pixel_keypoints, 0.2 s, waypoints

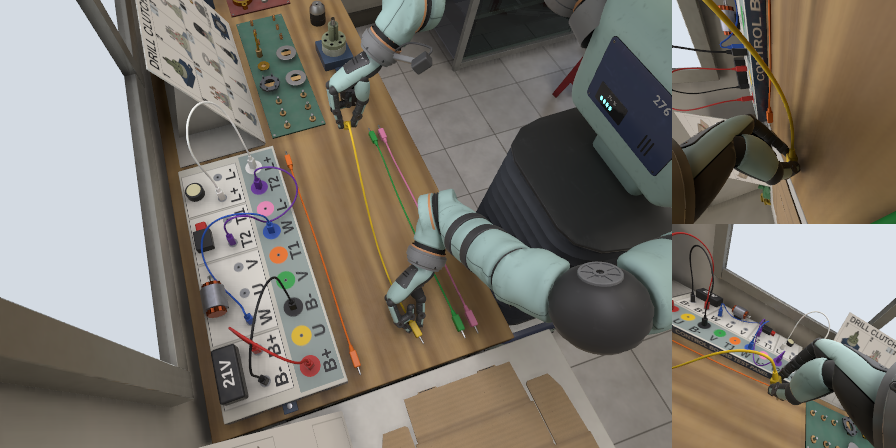R 20 -175 710, 3 69 73, -99 11 -7, 1, tips 13 31 105, 13 50 107, 6 37 55. L 135 176 731, 32 89 33, 91 -39 17, 1, tips 13 -29 104, 13 -49 106, 6 -37 61. Base. Camera 746, -3 -45 -89

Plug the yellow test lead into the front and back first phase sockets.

R510242500515345500506347500t501509497i501490497m500500500 L557561499580645500571651501t502486495i503514494m500500497 B500500500
